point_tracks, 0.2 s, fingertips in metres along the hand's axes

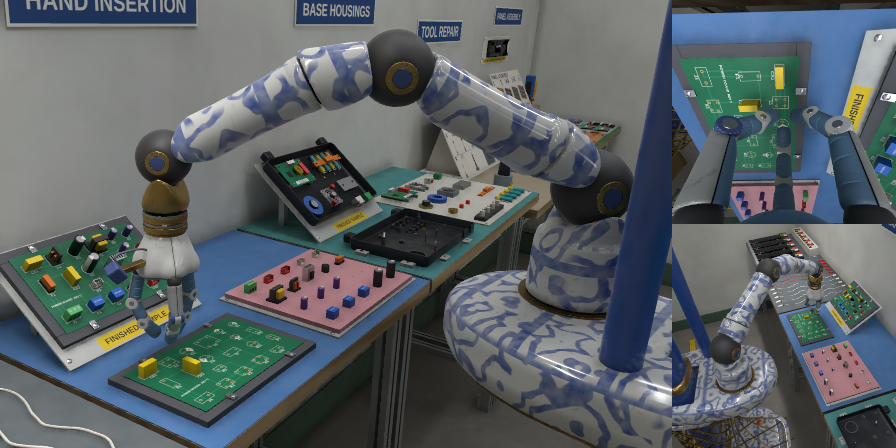R -242 150 973, -6 95 31, -48 -30 83, 17, tips 0 -16 147, 15 8 146, -14 8 147. Base. Camera 510, 5 -95 -31
0: (165.0, 249.4, 0.936)
1: (170.0, 333.2, 0.958)
2: (163.1, 322.3, 0.988)
3 thumb: (0.000, -0.016, 0.147)
4 index: (0.015, 0.008, 0.146)
5 middle: (-0.014, 0.008, 0.147)
base: (0.000, 0.000, 0.000)

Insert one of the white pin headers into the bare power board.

0: (190.2, 237.0, 0.989)
1: (194.7, 316.7, 1.011)
2: (187.3, 306.7, 1.041)
